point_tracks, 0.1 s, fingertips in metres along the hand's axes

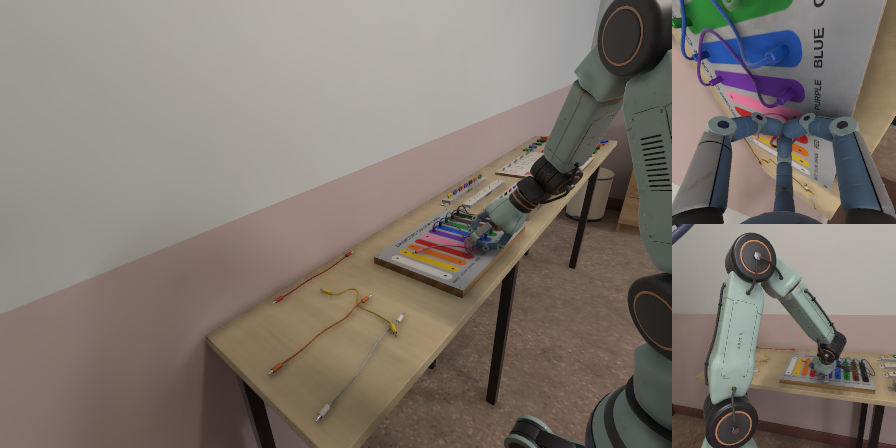R 356 50 887, -47 64 61, 8 72 -69, 4, tips 0 -10 133, 7 4 131, -10 7 133. Base. Camera 495, -9 -90 -42
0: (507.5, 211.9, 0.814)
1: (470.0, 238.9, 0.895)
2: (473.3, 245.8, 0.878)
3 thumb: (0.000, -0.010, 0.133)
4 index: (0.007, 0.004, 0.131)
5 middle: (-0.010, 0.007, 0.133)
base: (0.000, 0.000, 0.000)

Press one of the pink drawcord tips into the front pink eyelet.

0: (507.4, 213.0, 0.815)
1: (470.3, 240.3, 0.895)
2: (473.0, 246.1, 0.881)
3 thumb: (0.000, -0.003, 0.128)
4 index: (0.006, 0.003, 0.132)
5 middle: (-0.002, 0.000, 0.126)
